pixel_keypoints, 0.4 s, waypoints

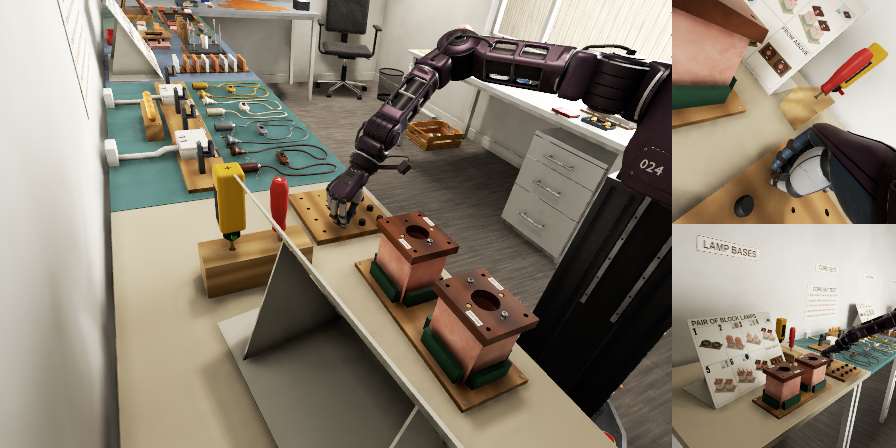R 19 -7 863, -10 81 57, -70 35 -62, 2, tips 13 31 105, 20 46 105, 6 46 105, -8 34 54, -18 33 48. Base. Camera 519, 10 -81 -57

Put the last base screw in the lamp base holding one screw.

R519389461514466462509470466t500503498i499498499m500499499r499501498l500501499 B500500500
